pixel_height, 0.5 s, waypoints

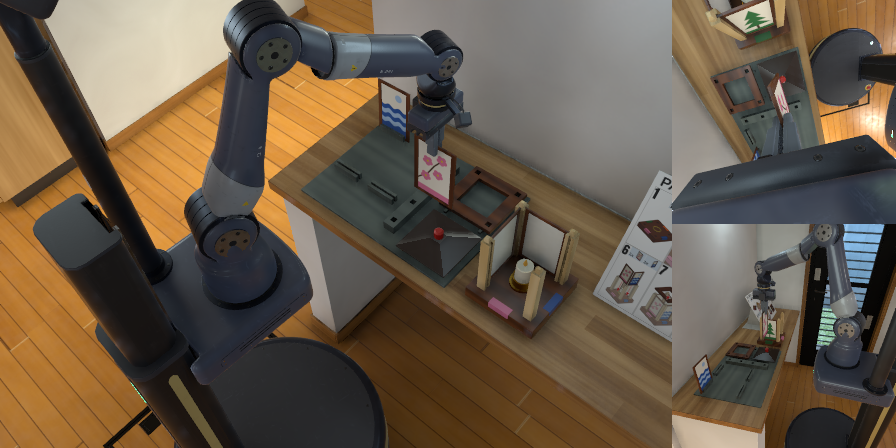R 90 987 972, -2 100 -1, -70 -2 -72, 3. Base. Camera 1298, -8 78 63, 99 11 0

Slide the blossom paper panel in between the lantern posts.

R503170396501500499497 B500500500
